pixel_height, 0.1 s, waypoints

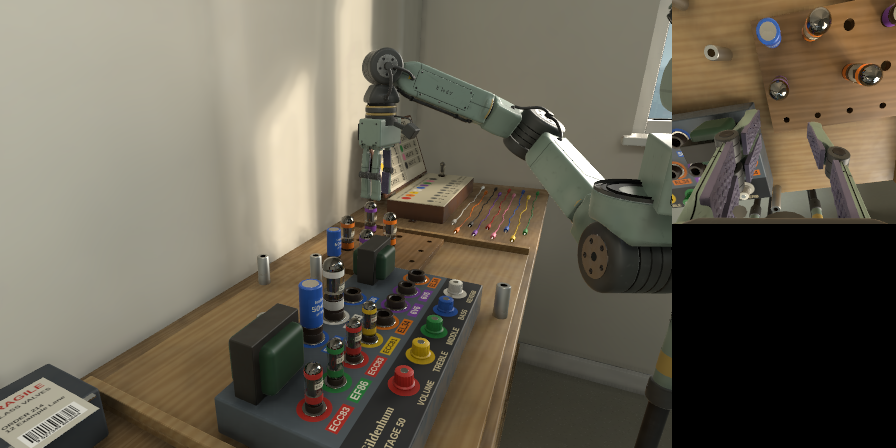R 90 220 884, 0 100 -1, 61 1 79, 48. Base. Camera 432, 0 32 95, 100 1 0

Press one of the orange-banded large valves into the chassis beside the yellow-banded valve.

R380186208501501500500 B500499500
